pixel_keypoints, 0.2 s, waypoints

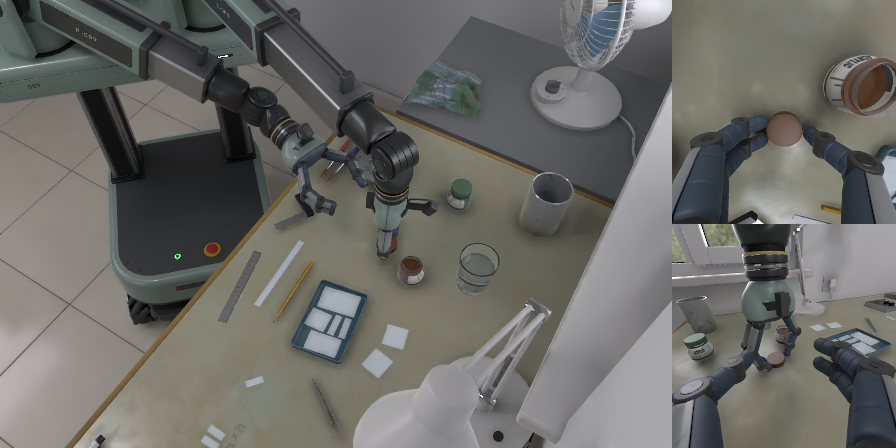R 16 -58 1178, 68 70 -23, -72 57 -40, 65, tips 0 -42 146, 12 40 147, -12 40 147. L 96 31 1210, 1 57 82, -20 80 -56, 38, tips 0 30 146, 12 -26 147, -12 -25 147. Camera 1018, -1 -58 -81

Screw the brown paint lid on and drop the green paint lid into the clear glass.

R465388500525433501490472499t500500500i500501500m500501500 L553467502548536506550510498t500495500i500505500m500505500
